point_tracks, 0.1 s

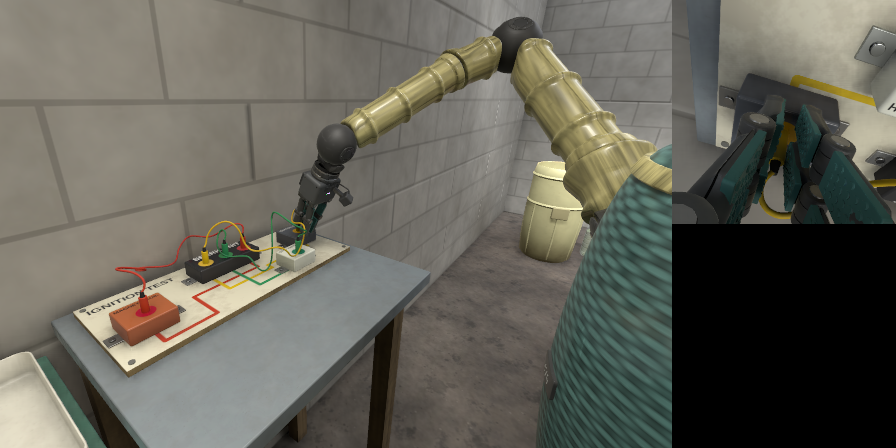R -80 -2 858, -35 74 57, -61 28 -74, 12. Camera 1221, 2 -93 -36
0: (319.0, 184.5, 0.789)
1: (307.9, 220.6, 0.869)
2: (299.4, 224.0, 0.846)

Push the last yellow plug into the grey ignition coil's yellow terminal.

0: (318.6, 185.1, 0.791)
1: (306.8, 222.0, 0.868)
2: (300.7, 224.5, 0.851)
